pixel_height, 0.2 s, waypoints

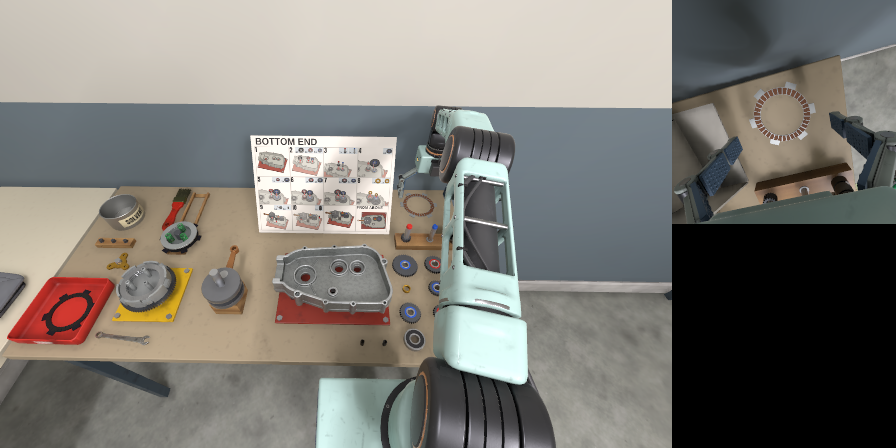R 291 700 694, 0 100 -2, 100 0 -2, 138. Base. Camera 753, 0 77 63, 100 0 0

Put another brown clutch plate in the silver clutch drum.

R420198034502501500499 B500500500
